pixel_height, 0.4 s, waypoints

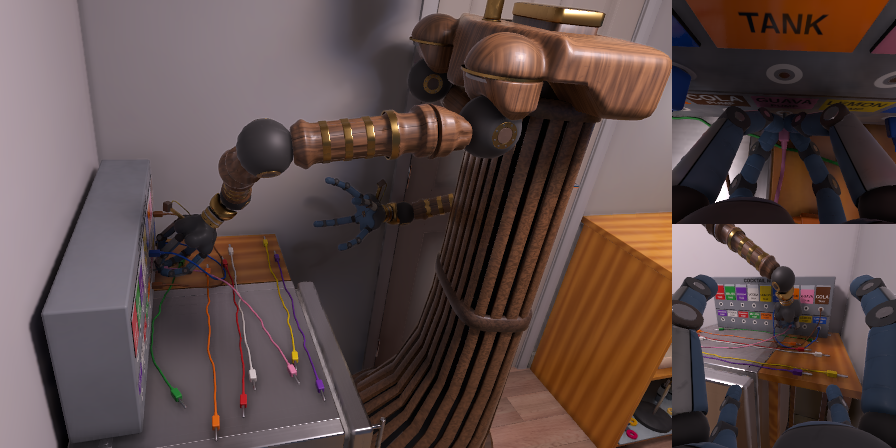R 66 655 1360, -84 -17 -51, -48 68 56, 195, tips 0 -110 179, 109 0 179, 0 109 179, -109 0 179. L -402 744 1119, -66 72 -23, -71 -49 51, 10, tips 0 12 173, 11 -1 173, 4 -18 176, -18 5 175. Base. Camera 810, 4 45 89, 100 -10 0

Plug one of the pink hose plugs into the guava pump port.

R335212155500500501500t500500500i500500500m500500500r500500500 L172266059499504508512t500506506i507501506m496495503r492495504 B500500500
